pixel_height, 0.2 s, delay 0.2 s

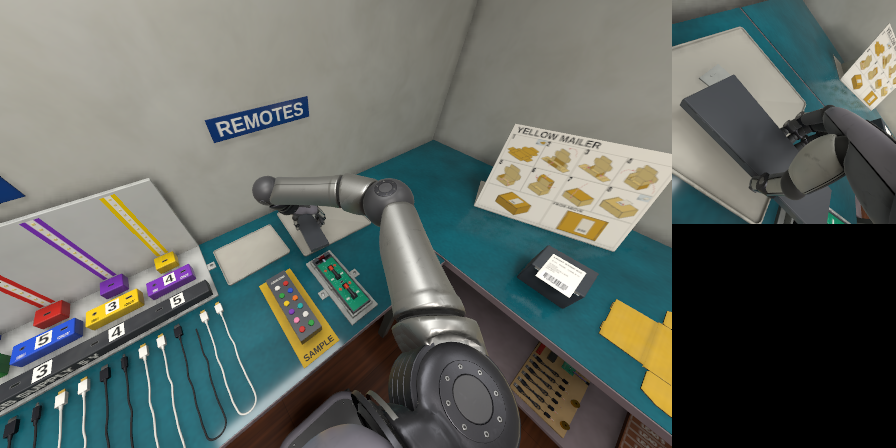R -89 517 484, -2 100 0, 88 2 48, 51, tips 14 7 105, 18 71 106, 4 71 105, -10 70 102. Base. Head -36 47. Camera 591, 0 73 68, 100 0 0

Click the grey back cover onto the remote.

R325249076500487499485t502544486i499472494m500485497r500494499 B500500500
